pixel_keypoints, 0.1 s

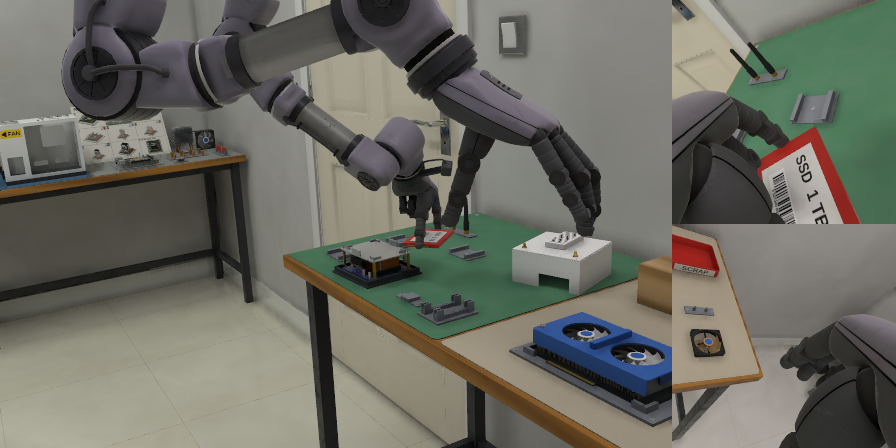R 164 -8 645, 7 96 26, 96 1 -29, 96, tips 15 -12 123, 26 105 124, 5 106 125, -16 106 122, -40 102 103. L 175 19 1360, 8 96 26, -34 28 -90, 66, tips 14 9 124, 25 -100 125, 5 -45 63, -12 -43 56, -28 -40 51. Base. Camera 475, -7 -96 -26

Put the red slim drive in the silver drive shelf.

R677287500t500500500 L566418511571515515567501508t501483503i499515502m500500501r500500500l500500500
